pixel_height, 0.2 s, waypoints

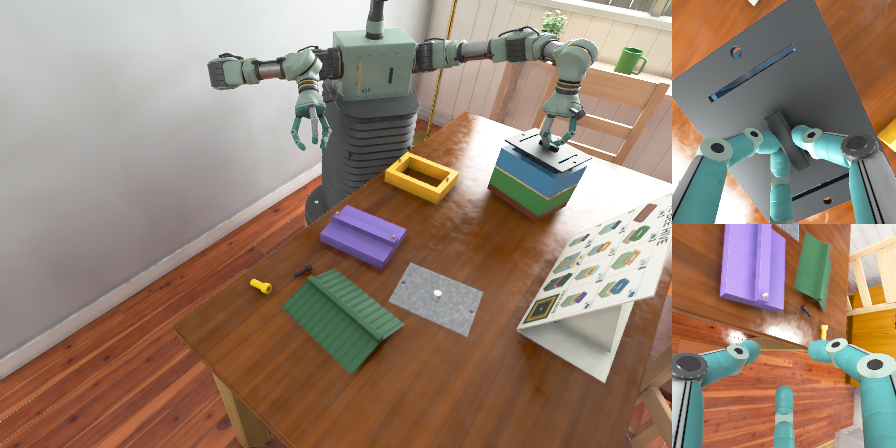R -48 605 1001, 12 64 -76, -78 -42 -47, 50, tips 0 -33 146, 28 17 146, -28 17 146. L 651 604 1030, 3 99 -15, -85 -6 -53, 10, tips 0 16 145, 7 -8 143, -8 -8 143. Base. Camera 807, 2 68 74, 100 -3 0

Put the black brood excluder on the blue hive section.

R313142202500500499501t500499500i501500501m499500501 L548146191500500500490t500482491i486512489m514513488 B500500500
